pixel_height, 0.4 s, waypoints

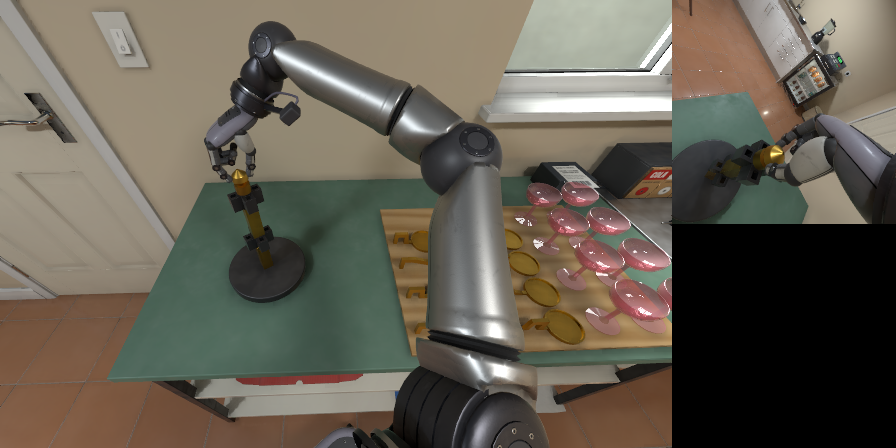R -174 278 390, 0 100 0, -94 0 -33, 13, tips 9 21 105, 14 55 106, 5 37 64, -8 34 56. Base. Head -37 46. Camera 576, 0 72 69, 100 0 0

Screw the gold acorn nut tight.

R237173298500500500506t504496500i497504500m500500499r500500500 B500500500
